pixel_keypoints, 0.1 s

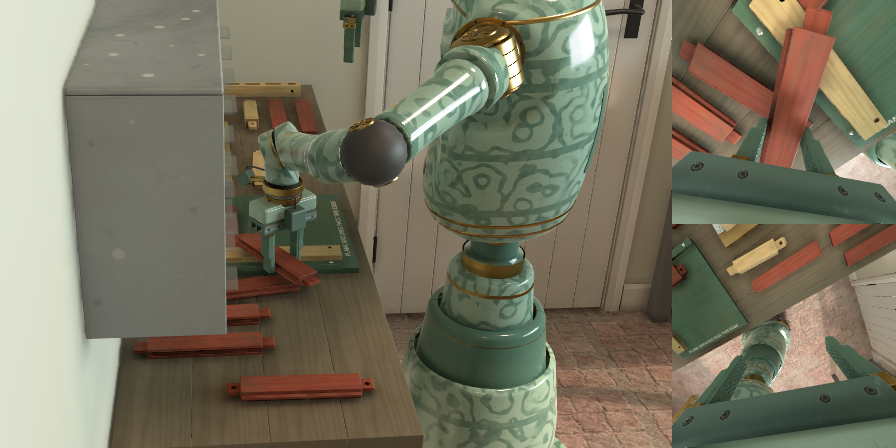R 35 -372 2065, -4 90 44, 14 -43 89, 110. L -94 63 1695, -4 89 45, 77 -26 58, 45. Base. Camera 867, 4 -90 -44

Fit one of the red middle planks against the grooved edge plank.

R518154500511251500519225500 L438437534450523529423531537 B500500500
